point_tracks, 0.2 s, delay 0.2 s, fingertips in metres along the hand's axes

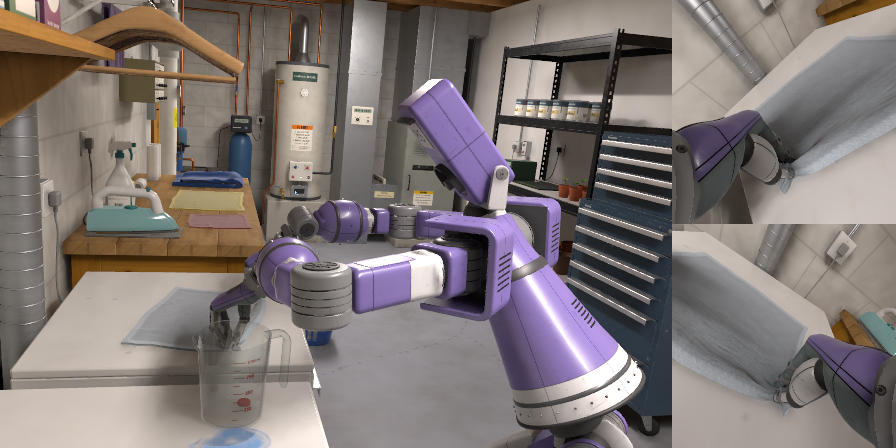R -205 181 1493, -8 97 22, -100 -8 3, 1, tips 15 36 126, 21 51 126, 3 52 126, -12 47 122. L -225 244 1204, -7 97 22, 99 10 -10, 0, tips 14 -36 125, 22 -50 126, 4 -51 125, -13 -47 122. Camera 529, 7 -97 -21
0: (259.3, 247.7, 1.467)
1: (261.1, 291.8, 1.492)
2: (253.3, 291.1, 1.493)
3 thumb: (0.015, 0.036, 0.126)
4 index: (0.021, 0.051, 0.126)
5 middle: (0.003, 0.052, 0.126)
6 ring: (-0.012, 0.047, 0.122)
10: (231.1, 283.8, 1.178)
11: (233.8, 338.0, 1.203)
12: (224.7, 336.8, 1.205)
13 thumb: (0.014, -0.036, 0.125)
14 index: (0.022, -0.050, 0.126)
15 middle: (0.004, -0.051, 0.125)
16 ring: (-0.013, -0.047, 0.122)

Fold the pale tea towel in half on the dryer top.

0: (268.9, 245.4, 1.453)
1: (270.5, 290.0, 1.479)
2: (262.9, 289.2, 1.480)
3 thumb: (0.020, 0.080, 0.102)
4 index: (0.018, 0.026, 0.113)
5 middle: (0.005, 0.040, 0.119)
6 ring: (-0.012, 0.048, 0.122)
10: (236.1, 280.1, 1.170)
11: (238.8, 334.8, 1.194)
12: (229.8, 333.5, 1.197)
13 thumb: (0.021, -0.079, 0.103)
14 index: (0.018, -0.025, 0.113)
15 middle: (0.005, -0.039, 0.119)
